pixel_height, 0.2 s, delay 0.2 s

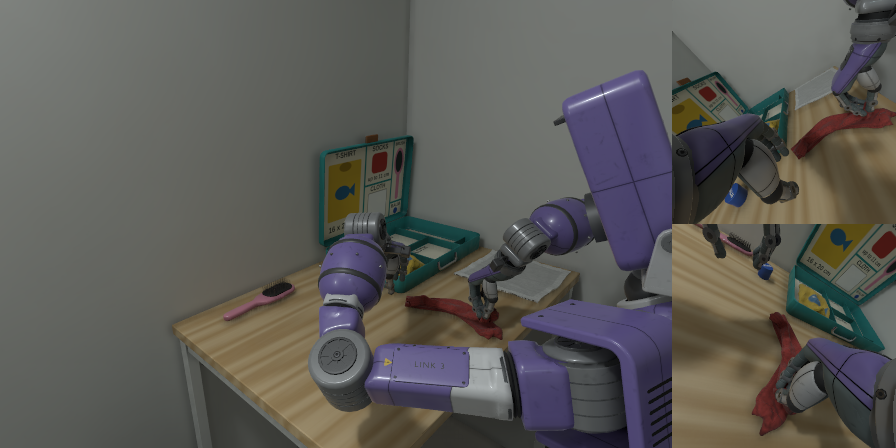R 335 534 876, 7 99 -13, -44 14 89, 0, tips 15 43 123, 20 57 125, 4 54 124, -13 52 122. L 128 458 896, 8 98 15, -46 17 -87, 39, tips 15 -20 124, 21 -74 125, 4 -74 125, -13 -75 122. Base. Camera 581, -1 33 94, 100 2 0

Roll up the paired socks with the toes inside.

R480309050486500493500t501508497i500491497m501498499r500500500 L395281123500500500501t500500500i500501500m500500500r500500500 B500500500
